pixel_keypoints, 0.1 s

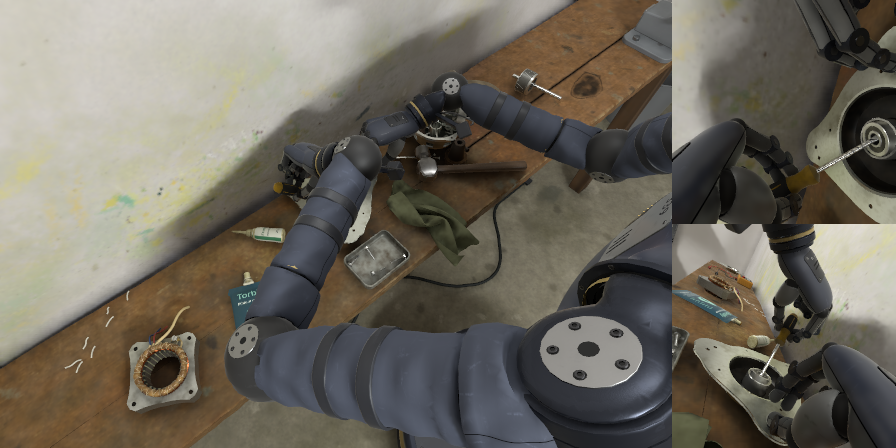R 66 -106 929, -36 73 58, -86 -2 -51, 7, tips 16 37 124, 24 60 126, 7 59 126, -10 40 66, -22 39 60. L -75 -66 864, -47 58 67, 27 82 -51, 13, tips 15 -32 124, 24 -60 125, 6 -61 125, -10 -41 57, -21 -41 52. Base. Camera 783, -3 -53 -85

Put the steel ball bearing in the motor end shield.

R555348504537424505523422502t498493502i499500500m500500500r500500500l500500500 L484387506459458511457446503t503475490i498511496m499512495r500499499l501500500 B500500500
